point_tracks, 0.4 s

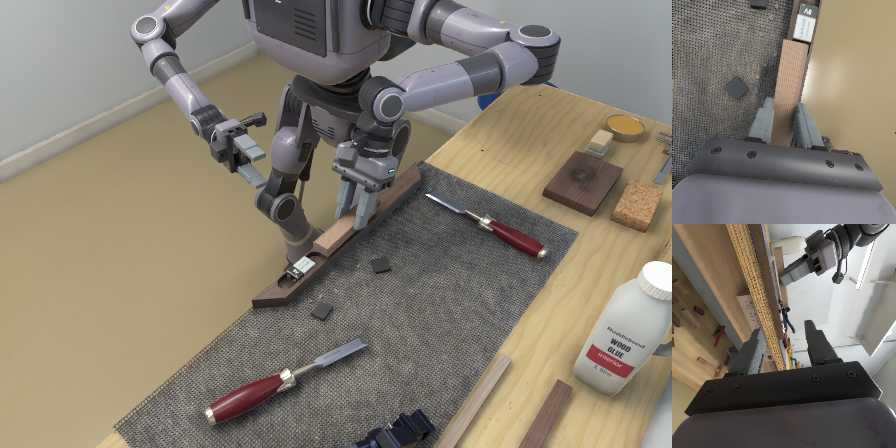R -153 -109 1010, 61 55 -57, 2 -73 -68, 56. L 27 -13 893, -22 87 45, -78 -43 46, 30. Camera 677, -1 -71 -70
0: (227.3, 139.8, 1.079)
1: (258.5, 183.0, 1.036)
2: (255.4, 151.8, 0.984)
10: (367.7, 151.5, 0.839)
11: (339.5, 209.7, 0.904)
12: (362.3, 221.9, 0.881)

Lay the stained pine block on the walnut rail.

0: (227.3, 139.9, 1.079)
1: (258.6, 183.0, 1.036)
2: (255.3, 151.8, 0.984)
10: (366.3, 153.0, 0.849)
11: (344.6, 213.8, 0.907)
12: (353.5, 218.8, 0.897)
